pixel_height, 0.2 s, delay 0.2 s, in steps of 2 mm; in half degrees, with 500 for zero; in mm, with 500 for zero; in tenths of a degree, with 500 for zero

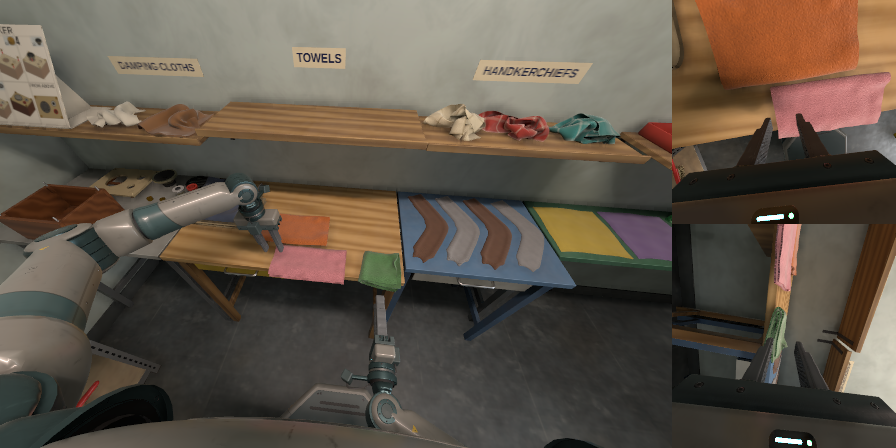R 130 666 277, 10 11 99, 1 -99 10, 40. L -219 636 466, 12 99 -1, 99 -12 -10, 45. Base. Camera 1487, 0 74 67, 100 0 0

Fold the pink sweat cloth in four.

R378303411500500500500 L275254403500503501500
